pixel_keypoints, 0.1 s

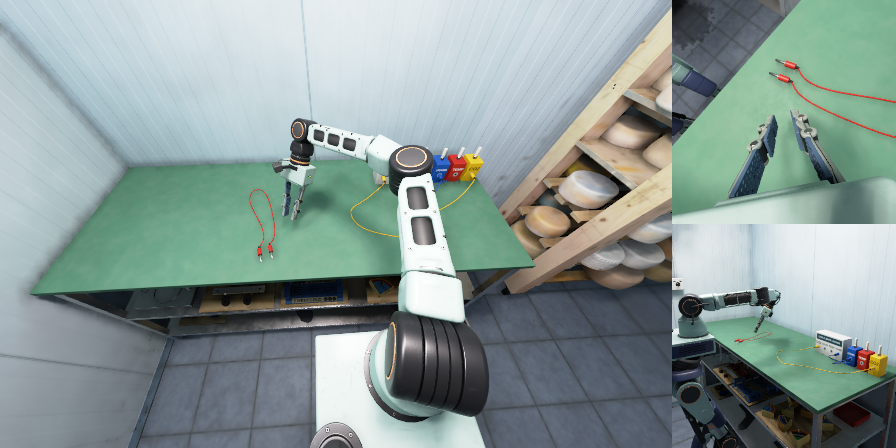R -164 -42 804, -26 86 45, -84 -43 33, 27. Base. Head -4 52. Camera 715, 0 -62 -79

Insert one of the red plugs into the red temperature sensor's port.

R448439495452490496440484489 B500500500
